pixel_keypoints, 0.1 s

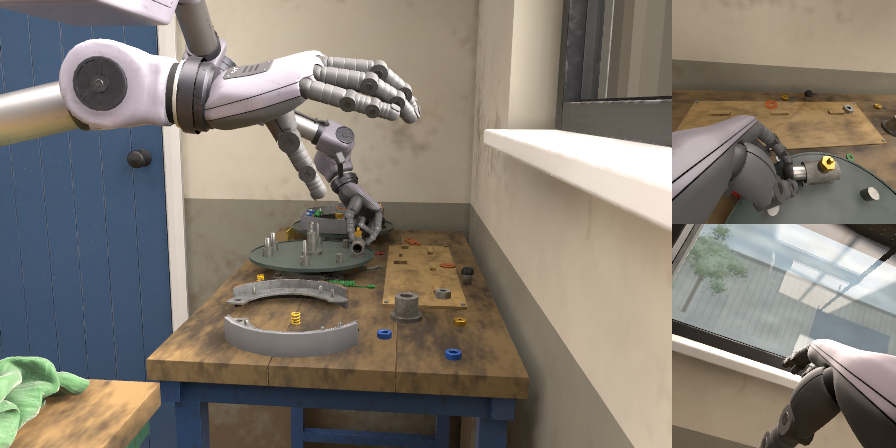R 21 -72 568, 72 62 30, 69 -62 -37, 96, tips 15 -12 123, 26 105 124, 5 106 125, -16 106 122, -40 102 103. L 53 35 1358, -21 87 -45, -96 -28 -10, 8, tips 15 -31 124, 22 -63 126, 5 -45 63, -12 -43 56, -28 -41 51. Base. Camera 346, 0 -98 -19

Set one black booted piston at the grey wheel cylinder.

R423247500i500500500 L533455495518522495527525495t507467485i497533483m500500501r500500500l500500500 B500500500
